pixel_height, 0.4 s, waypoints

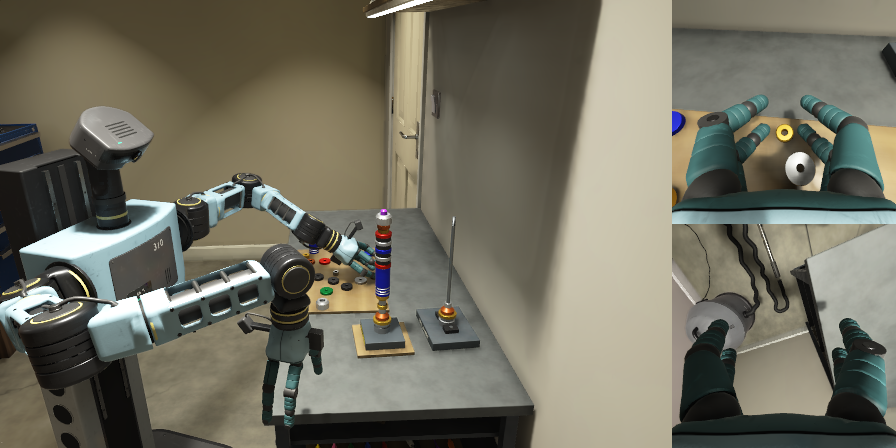R -81 550 658, 0 100 0, 31 0 95, 112, tips 19 -66 131, 19 66 131, -19 66 131, -19 -66 131. L 100 612 1242, 82 56 9, 10 1 -99, 32, tips 19 25 131, 19 -24 131, -19 -24 131, -19 24 131. Base. Camera 658, -1 36 93, 100 2 0

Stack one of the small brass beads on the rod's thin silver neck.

R293389108500500500500 L375268038500500500501i500500500m500500500r500501500 B500500500
